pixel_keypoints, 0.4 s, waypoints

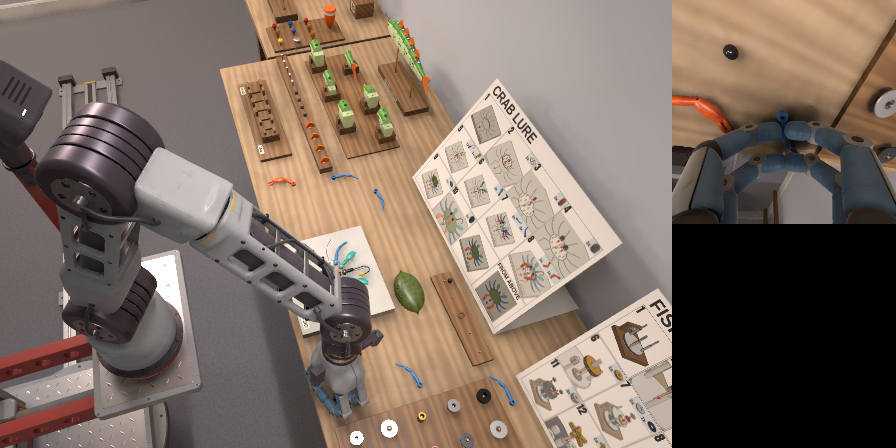R -3 314 906, -6 74 67, 62 56 -56, 2, tips 18 -10 130, 18 9 130, -18 6 129, -18 -6 129. Camera 929, 1 -58 -82

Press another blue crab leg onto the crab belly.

R502695478495746478500757482t500504498i500496497m500496498r500504498
